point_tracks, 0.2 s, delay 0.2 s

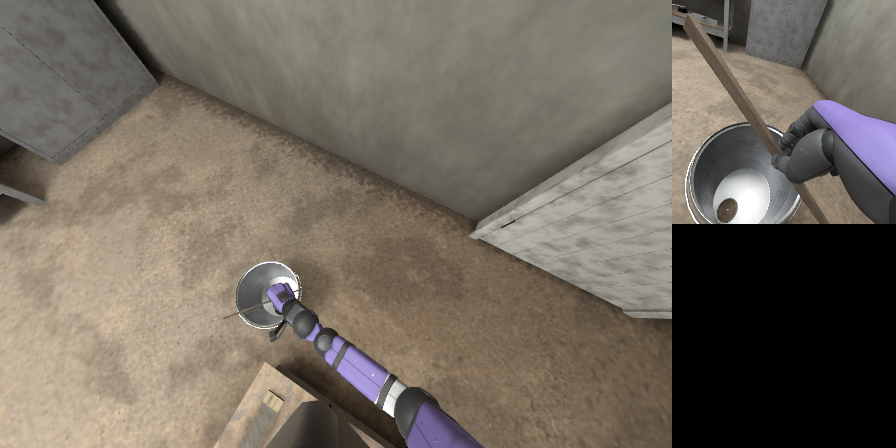R -230 276 820, -36 40 84, -52 -84 18, 0, tips 15 39 122, 21 55 121, 6 52 121, -8 29 64, -17 31 57. Base. Camera 1080, 0 -36 -93
0: (276.9, 293.8, 0.719)
1: (273.4, 300.8, 0.818)
2: (270.8, 295.9, 0.821)
3: (0.015, 0.039, 0.122)
4: (0.021, 0.055, 0.121)
5: (0.006, 0.052, 0.121)
6: (-0.008, 0.029, 0.064)
7: (-0.017, 0.031, 0.057)
base: (0.000, 0.000, 0.000)

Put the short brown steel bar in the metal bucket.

0: (256.8, 297.6, 0.716)
1: (249.1, 309.5, 0.797)
2: (246.9, 304.3, 0.802)
3: (0.018, 0.073, 0.102)
4: (0.020, 0.040, 0.115)
5: (0.005, 0.033, 0.110)
6: (-0.008, 0.029, 0.063)
